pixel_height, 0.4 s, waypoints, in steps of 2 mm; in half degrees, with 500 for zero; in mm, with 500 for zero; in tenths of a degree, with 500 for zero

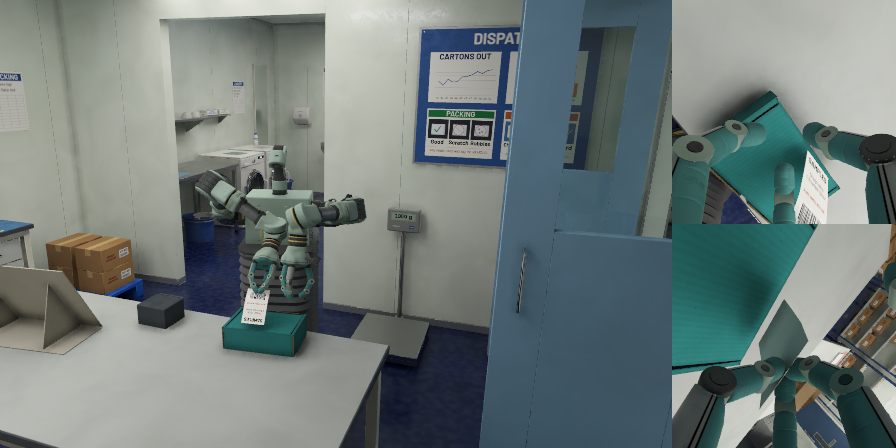R -241 634 1509, -15 67 -73, -13 -74 -66, 0, tips 0 -7 146, 6 4 146, -6 4 146. L -124 613 1435, -7 97 -25, -24 -26 -94, 36, tips 0 26 146, 22 -13 146, -22 -13 146. Base. Camera 1619, 0 26 97, 100 -1 0

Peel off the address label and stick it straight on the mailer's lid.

R260294482500500500500t500510495i488492492m513492492 L283295498500500500501t500499500i501499500m500500500 B500500500
